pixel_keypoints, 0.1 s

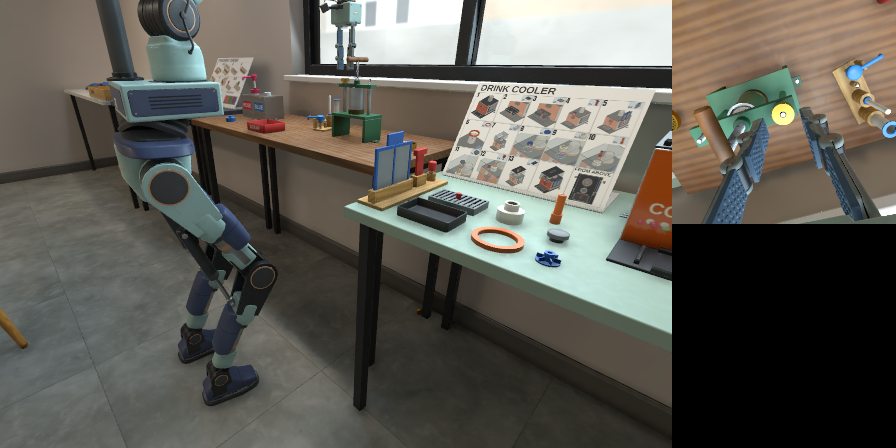R 33 -576 1237, -1 90 43, -65 -33 69, 40. Base. Camera 1036, 0 -91 -42

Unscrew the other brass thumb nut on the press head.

R509204501514262500504261501
